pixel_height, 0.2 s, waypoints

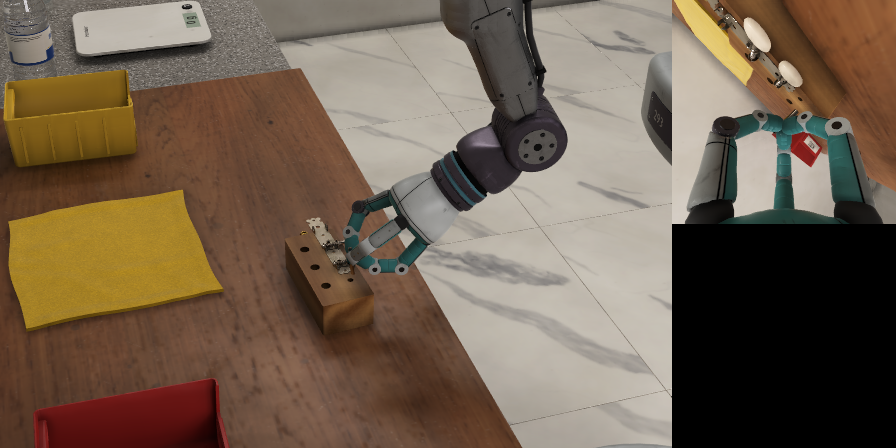R 12 691 928, -77 62 -10, 37 33 -87, 1, tips 0 -8 111, 4 2 109, -7 4 112. Camera 762, 0 57 82, 100 1 0

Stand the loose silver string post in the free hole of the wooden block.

R350262064502498501499t500503497i499500499m505497497
